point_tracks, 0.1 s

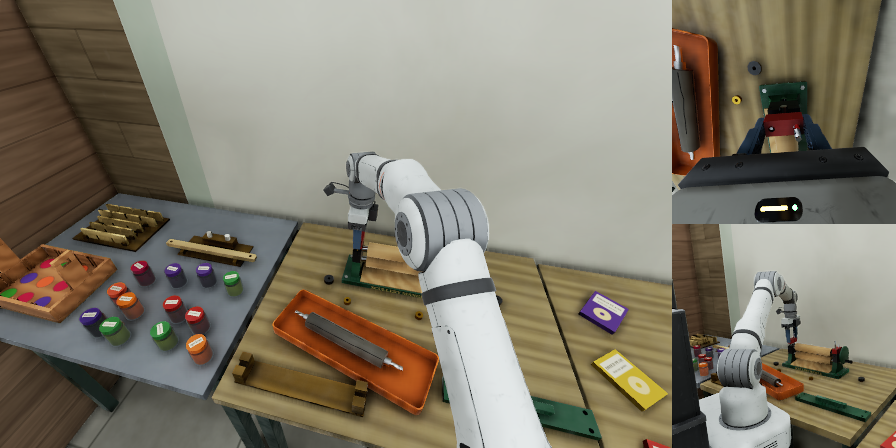R 65 39 874, 0 78 63, 23 -61 76, 51. Camera 728, 0 -77 -63
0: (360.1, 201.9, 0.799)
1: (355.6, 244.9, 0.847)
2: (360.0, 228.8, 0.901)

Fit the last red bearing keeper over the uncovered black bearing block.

0: (359.9, 203.8, 0.803)
1: (355.8, 245.3, 0.855)
2: (359.6, 231.4, 0.901)
